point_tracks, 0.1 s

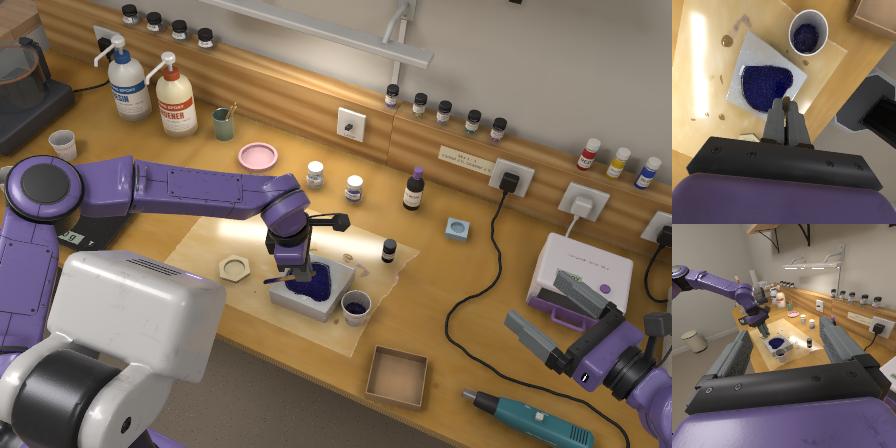R 278 106 815, -62 -57 54, 79 -45 42, 94. L -60 89 1113, 13 60 79, -9 80 -59, 8. Camera 1801, 5 -65 -76
0: (616.0, 362.2, 0.751)
1: (511.4, 322.6, 0.791)
2: (565.3, 280.1, 0.840)
10: (290.2, 232.8, 1.018)
11: (301.5, 277.3, 1.104)
12: (303.4, 264.4, 1.121)

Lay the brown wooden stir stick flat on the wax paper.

0: (616.0, 362.1, 0.751)
1: (511.4, 322.6, 0.792)
2: (565.3, 280.1, 0.840)
10: (267.3, 234.2, 1.029)
11: (267.9, 276.0, 1.118)
12: (271.1, 267.3, 1.130)
